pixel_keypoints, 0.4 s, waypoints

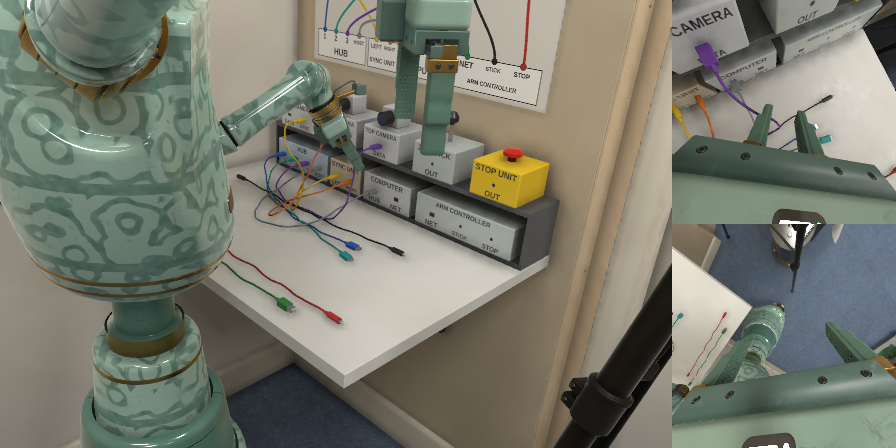R 79 -98 589, -4 90 43, 10 43 -90, 110. L 46 -138 1338, 50 75 43, 8 46 -89, 32. Base. Camera 611, 4 -90 -43

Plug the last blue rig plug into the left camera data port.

R593152500 L491382507512461488520448487 B500500500
